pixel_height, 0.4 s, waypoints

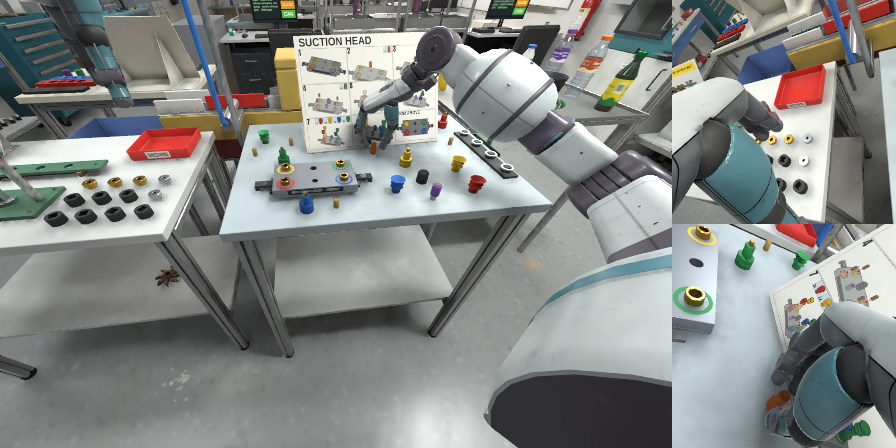R 113 336 674, 0 100 0, -93 0 36, 25, tips 22 35 154, 34 81 155, 9 80 154. L -332 110 409, 0 100 0, 62 0 -78, 119, tips 22 14 152, 30 -130 154, 6 -130 154. Base. Camera 374, 0 71 71, 100 0 0

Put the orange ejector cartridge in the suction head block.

R374141039500500500488t500506499i500493499m500495500 L112081265 B500500500
